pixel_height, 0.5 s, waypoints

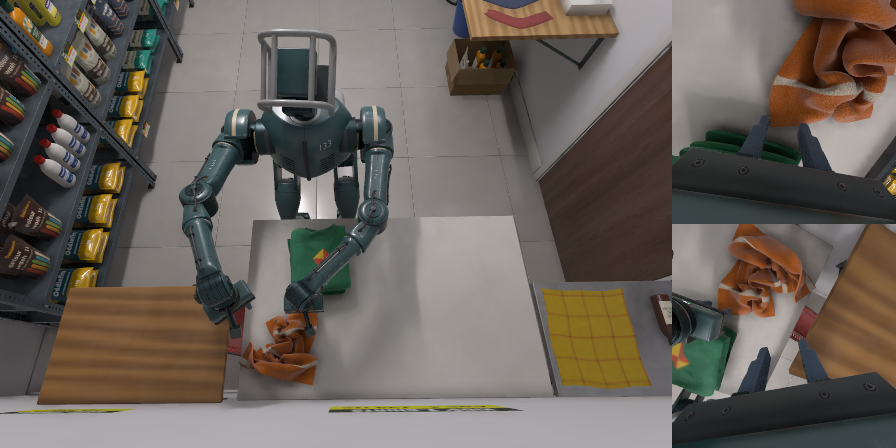R -275 963 167, 0 100 -5, -79 -3 -61, 40. L -111 1130 200, 1 100 0, -100 1 -4, 41. Base. Camera 1182, -2 92 40, 100 2 0

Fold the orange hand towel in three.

R239310220499500499500 L307309039500497500500 B499500500
